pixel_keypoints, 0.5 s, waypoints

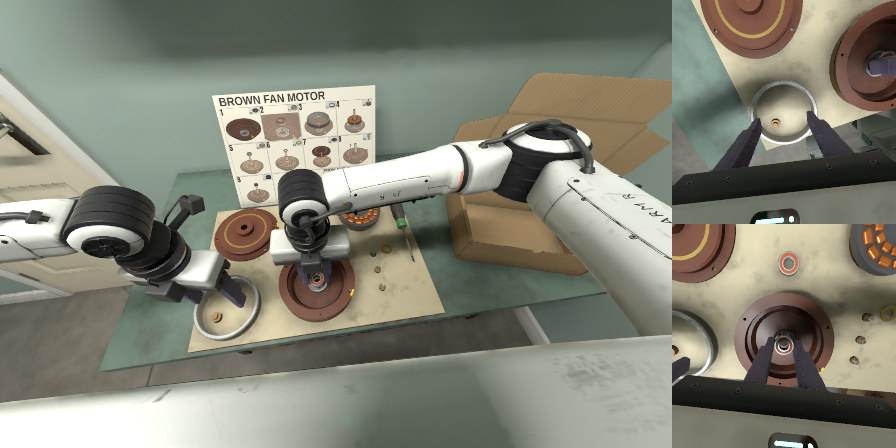R -44 119 502, 0 59 81, 100 -8 6, 33. L -236 149 449, 0 58 81, 100 6 -5, 80. Base. Camera 531, 0 -59 -81

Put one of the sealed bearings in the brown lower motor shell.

R476545536471583529489580528 B500500500
